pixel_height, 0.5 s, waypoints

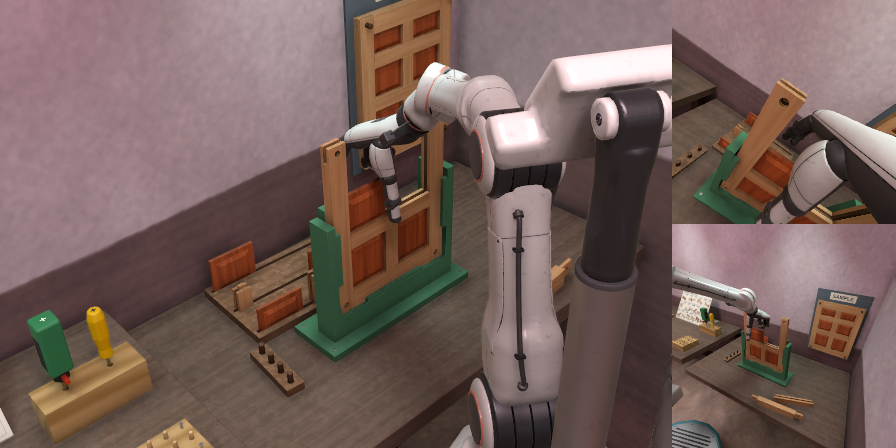R 11 819 1335, -11 99 0, -69 -8 72, 136, tips 21 -13 176, 34 145 178, 9 146 178, -14 57 94, -30 56 84. Base. Camera 1133, -3 55 83, 100 5 0

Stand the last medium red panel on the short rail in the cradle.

R357166365492515500499t500500500i500500500m500500500r500500500l500500500
